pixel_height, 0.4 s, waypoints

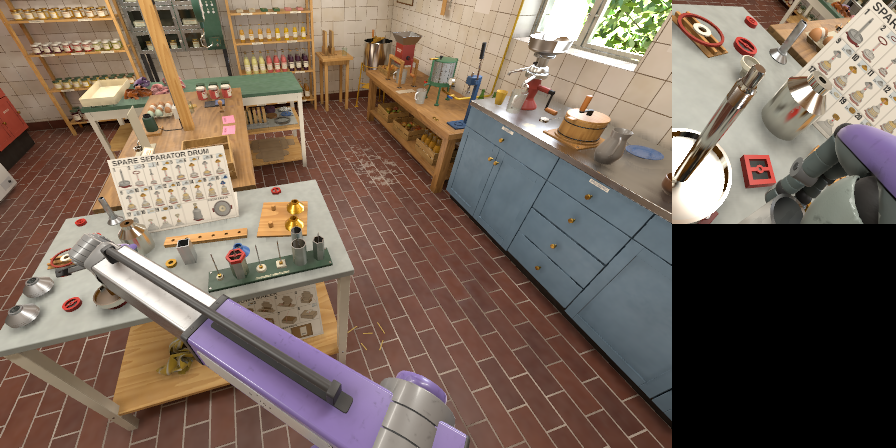R -626 706 563, 0 100 0, -43 0 90, 23, tips 15 26 122, 24 64 123, 5 64 123, -8 29 68, -16 30 59. Base. Camera 833, 0 67 74, 100 0 0

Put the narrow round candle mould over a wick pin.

R126271133500500500485t502524492i498487497m500488495r500499497l500500499
